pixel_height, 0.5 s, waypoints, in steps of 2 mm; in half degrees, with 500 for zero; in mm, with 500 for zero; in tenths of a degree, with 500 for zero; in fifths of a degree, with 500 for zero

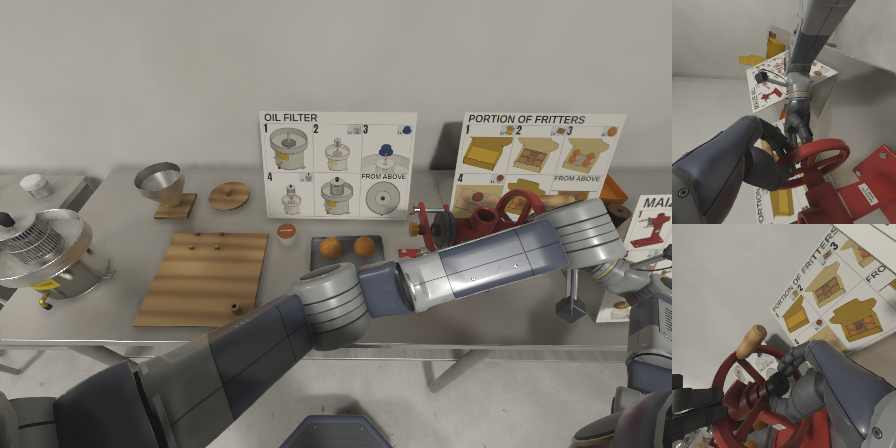R 425 491 390, -99 -1 16, 16 -2 99, 36, tips 15 21 124, 24 72 125, 6 73 125, -10 40 66, -22 40 59. L 390 422 329, 1 73 68, -100 0 1, 12, tips 16 -33 124, 24 -60 125, 7 -60 124, -10 -43 56, -22 -42 51. Base. Head 0 50. Camera 1477, 0 77 64, 100 0 0

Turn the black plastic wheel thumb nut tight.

R531230494501500500493t500501500i500495500m500496500r500500500l501499501 L546233528500500500488t503472488i497516494m498514493r500500500l501501501 B500500500
